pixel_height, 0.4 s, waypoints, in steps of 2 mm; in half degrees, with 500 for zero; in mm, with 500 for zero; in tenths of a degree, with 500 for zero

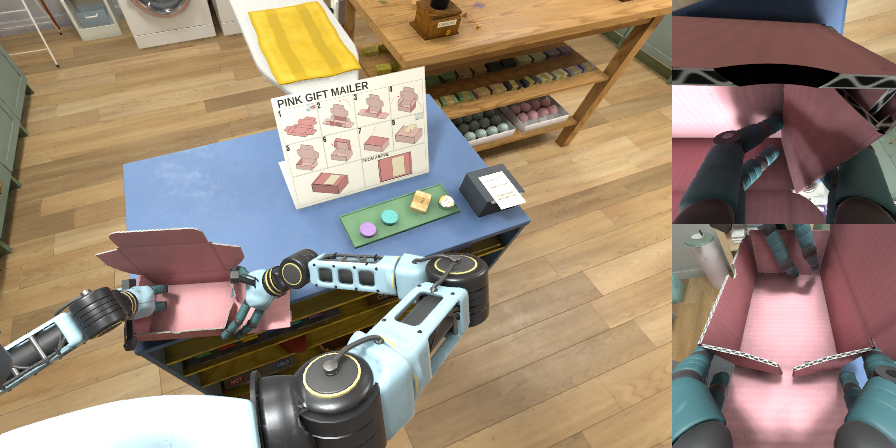R -222 799 314, -74 66 -8, -11 0 99, 112, tips 18 -76 125, 19 82 121, -19 70 127, -19 -70 127. L -414 800 329, -8 87 49, -99 -3 -12, 20, tips 23 28 132, 19 -8 130, -19 -13 131, -19 28 134. Base. Camera 1627, 2 83 56, 100 -2 0

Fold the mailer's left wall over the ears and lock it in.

R232303414500499500500t500502500i500493504m500500500r500500500 L150296414508500503501t500498500i500498501m500500500r500499500
